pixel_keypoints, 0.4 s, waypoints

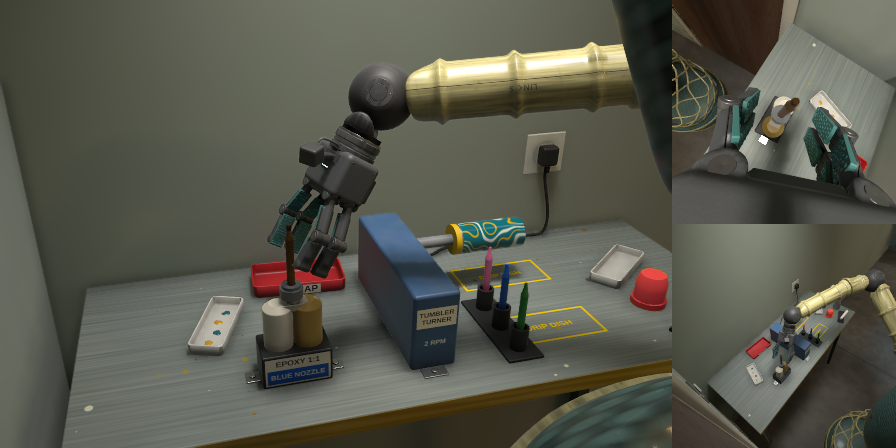R -49 36 898, -47 87 13, -48 -37 79, 70. Camera 613, -1 -90 -43

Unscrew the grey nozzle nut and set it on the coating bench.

R487463503459598515437565495
